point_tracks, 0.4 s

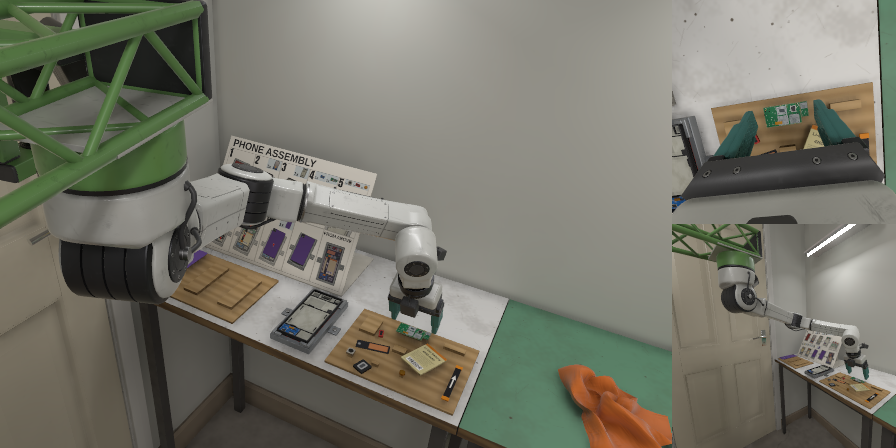R 170 202 1167, 10 66 75, 89 27 -36, 79. Base. Camera 1597, 6 -87 -50
0: (414.8, 285.3, 1.077)
1: (392.9, 309.8, 1.185)
2: (436.9, 325.3, 1.149)
base: (0.000, 0.000, 0.000)

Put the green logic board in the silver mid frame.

0: (414.2, 292.0, 1.093)
1: (392.8, 316.1, 1.200)
2: (436.2, 331.6, 1.163)
